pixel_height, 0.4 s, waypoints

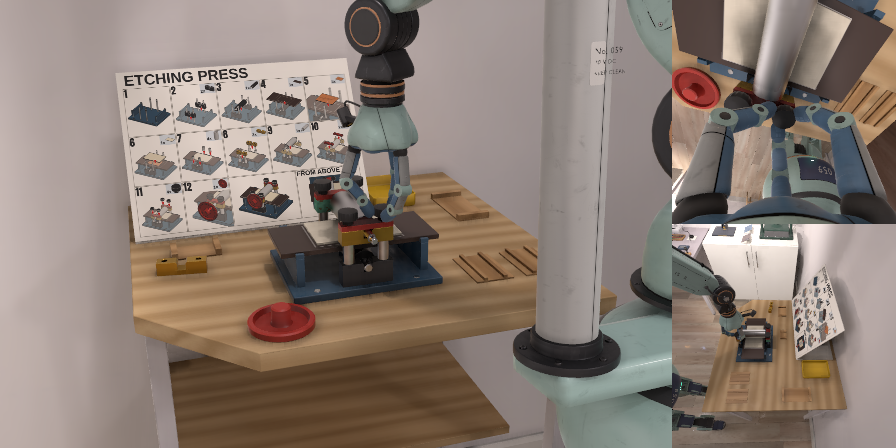R 58 360 979, 1 100 0, 100 -1 7, 21, tips 0 -18 145, 12 14 145, -19 2 145. Base. Camera 482, -1 36 93, 100 2 0

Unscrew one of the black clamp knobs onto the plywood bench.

R382205124500409501484t500515492i488477488m528501487 B500500500
